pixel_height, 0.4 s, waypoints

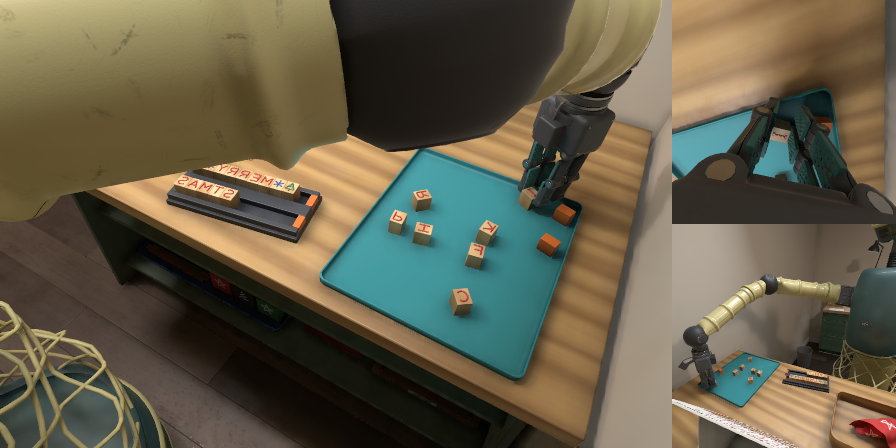R 327 485 542, 0 100 0, 41 0 -91, 23. Base. Camera 523, 1 73 69, 100 -1 0

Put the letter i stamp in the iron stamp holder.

R544168072500500500494 B500500500
